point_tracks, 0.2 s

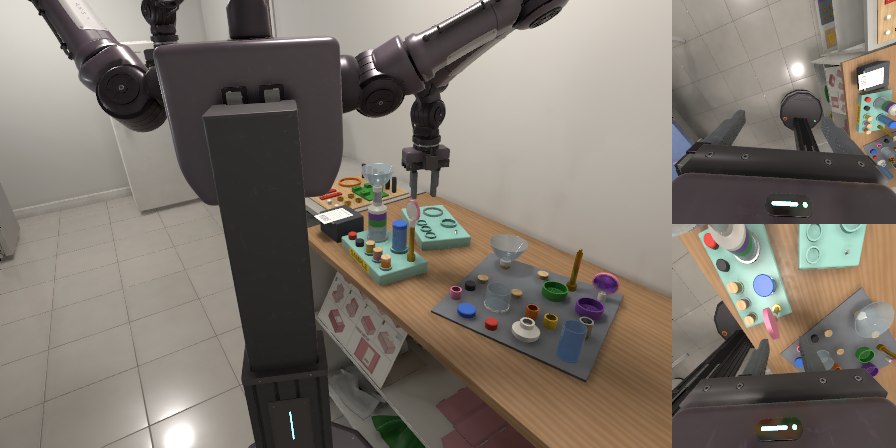R 231 -82 1063, 4 89 45, 99 -11 12, 42. L -444 -359 1124, 5 90 44, 99 -10 9, 110. Base. Camera 662, -5 -90 -44
0: (425.0, 147.3, 1.009)
1: (411.1, 193.0, 1.059)
2: (433.8, 190.6, 1.067)
10: (165.9, 47.4, 1.071)
11: (199.7, 92.6, 1.130)
12: (151.9, 95.7, 1.118)
base: (0.000, 0.000, 0.000)

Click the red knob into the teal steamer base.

0: (427.5, 148.0, 1.002)
1: (413.6, 194.0, 1.051)
2: (436.4, 191.5, 1.059)
10: (165.7, 47.2, 1.070)
11: (199.5, 92.5, 1.129)
12: (151.7, 95.7, 1.117)
